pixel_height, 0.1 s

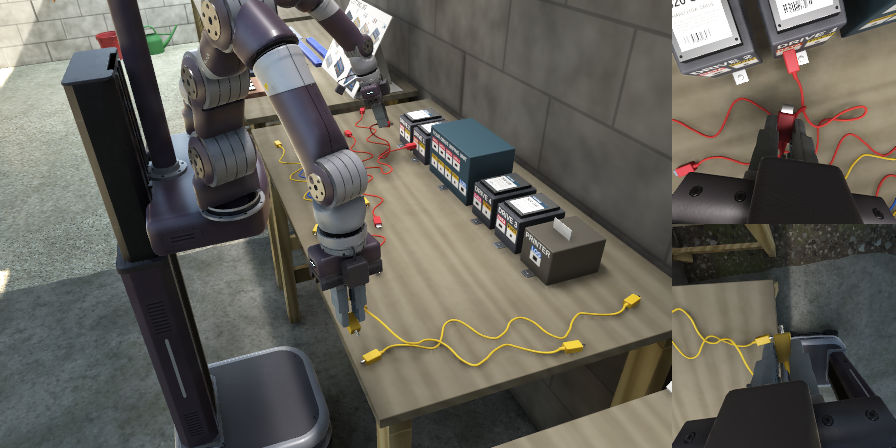R -12 559 600, 3 100 -8, -91 0 -41, 16. L 100 615 1463, 28 96 -4, -17 1 -98, 16. Base. Camera 732, -3 55 83, 100 6 0

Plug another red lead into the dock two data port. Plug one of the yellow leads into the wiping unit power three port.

R355297170497482497484 L380122105500488500484
